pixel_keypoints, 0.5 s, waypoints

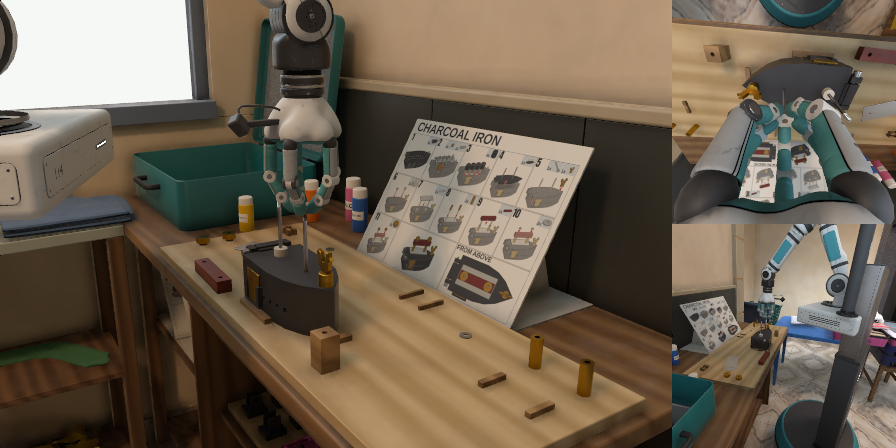R -45 -31 895, 0 96 29, 33 -27 90, 17, tips 0 -15 147, 15 -5 147, 10 14 147, -10 14 147, -14 -4 146. Base. Camera 428, -1 -96 -29

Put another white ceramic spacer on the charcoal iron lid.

R466383513465509521471502505t500510495i487506492m492488492r508489493l511503494 B500500500
